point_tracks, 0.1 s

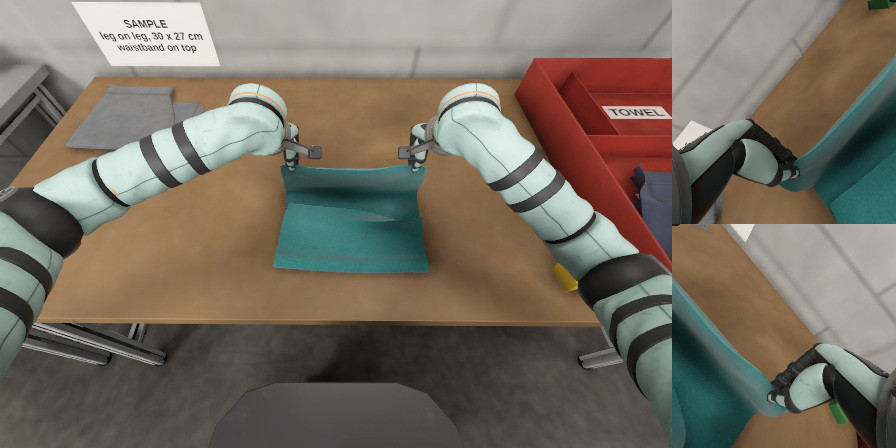R 156 -120 600, 0 55 84, -7 -84 55, 0, tips 13 29 105, 18 41 105, 4 43 106. L -87 -122 601, 0 54 84, -7 84 -54, 0, tips 13 -31 105, 18 -42 106, 3 -43 106. Base. Head 0 49. Camera 1343, 0 -55 -84
0: (429.3, 110.8, 0.500)
1: (414.5, 166.3, 0.595)
2: (412.3, 158.9, 0.606)
3: (0.013, 0.029, 0.105)
4: (0.018, 0.041, 0.105)
5: (0.004, 0.043, 0.106)
10: (282.5, 110.5, 0.501)
11: (290.8, 165.7, 0.596)
12: (292.3, 158.4, 0.607)
13: (0.013, -0.031, 0.105)
14: (0.018, -0.042, 0.106)
15: (0.003, -0.043, 0.106)
base: (0.000, 0.000, 0.000)
head: (0.001, 0.848)

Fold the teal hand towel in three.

0: (431.4, 115.6, 0.486)
1: (416.0, 171.8, 0.581)
2: (413.8, 164.3, 0.592)
3: (0.018, 0.069, 0.080)
4: (0.013, 0.014, 0.088)
5: (0.005, 0.028, 0.097)
10: (280.5, 114.8, 0.486)
11: (289.2, 170.9, 0.581)
12: (290.8, 163.4, 0.592)
13: (0.019, -0.072, 0.079)
14: (0.014, -0.014, 0.089)
15: (0.005, -0.028, 0.096)
head: (0.003, 0.847)
